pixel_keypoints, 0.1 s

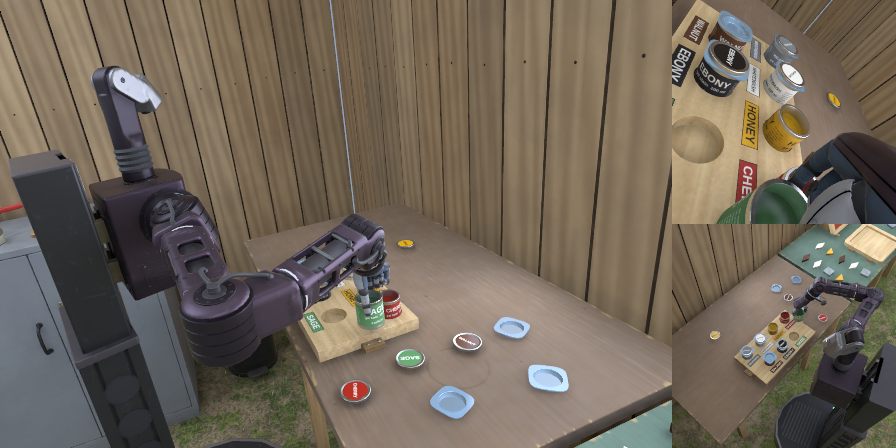R 63 150 863, 13 93 35, 14 -37 92, 33, tips 12 8 105, 12 69 105, 5 38 53, -9 35 47, -18 35 43. Base. Camera 1374, -12 -92 -36

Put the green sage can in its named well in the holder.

R501522545508609553509594536t501516498i501484498m500500501r500500500l500500500 B500500500
